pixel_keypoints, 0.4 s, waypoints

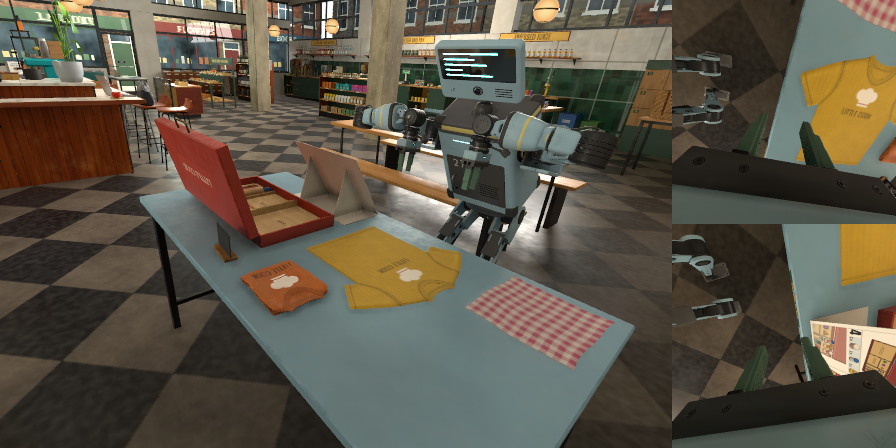R 290 -236 1486, -14 94 32, -74 11 -66, 47. L 466 -133 1226, -15 94 31, -74 10 -67, 46. Base. Camera 588, 4 -91 -41

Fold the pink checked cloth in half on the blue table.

R573373500 L641391500 B500539500
